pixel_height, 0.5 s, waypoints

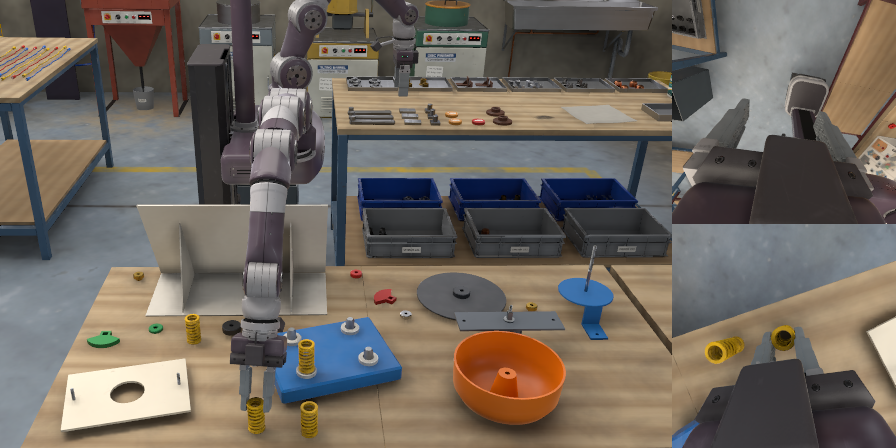R -131 857 979, -4 90 -43, -99 1 10, 30. L 211 581 2114, 0 100 0, 4 0 -100, 94. Base. Camera 914, 1 45 89, 100 -2 0

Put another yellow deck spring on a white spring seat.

R286354137510517496490 L400087333500500500500 B500500500
